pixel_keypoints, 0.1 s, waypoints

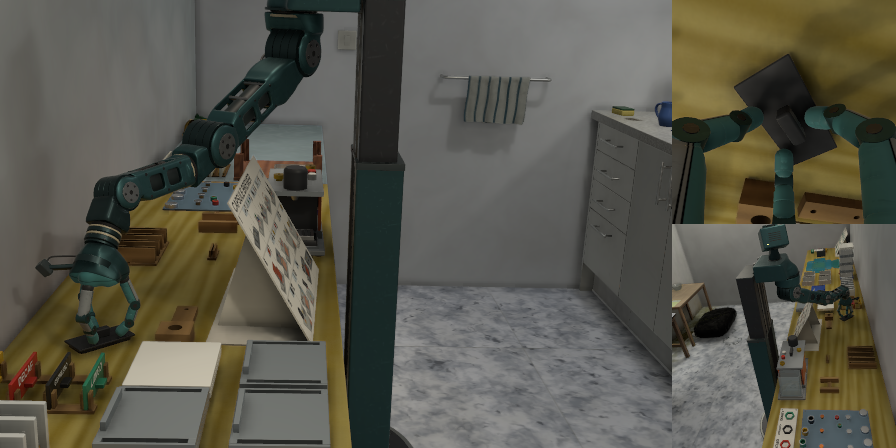R -415 187 1465, -3 96 27, 26 -26 93, 44, tips 0 -30 152, 26 15 152, -26 15 152. Base. Camera 620, 3 -96 -27

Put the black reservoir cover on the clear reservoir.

R262562500259665504273648497t500508500i495497500m505497500 B500500500
